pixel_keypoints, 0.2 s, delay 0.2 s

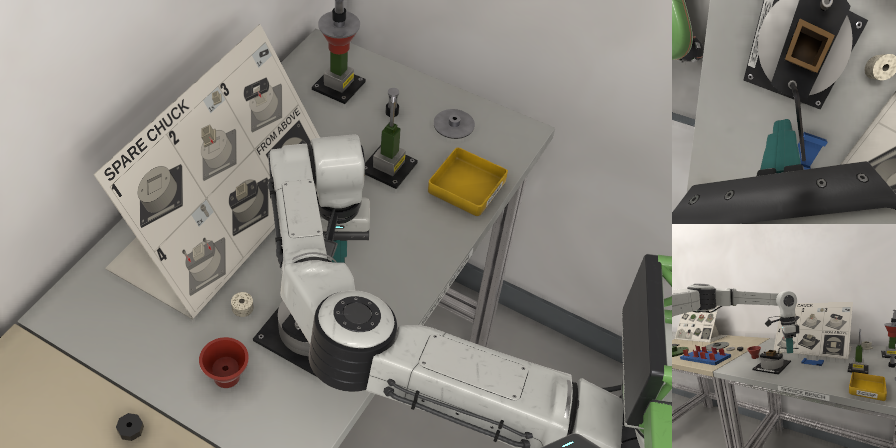R 4 53 1558, 0 64 77, -100 -1 1, 0. Base. Camera 1320, 0 -64 -77

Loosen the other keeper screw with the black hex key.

R459500483467572484455571484 B500500500
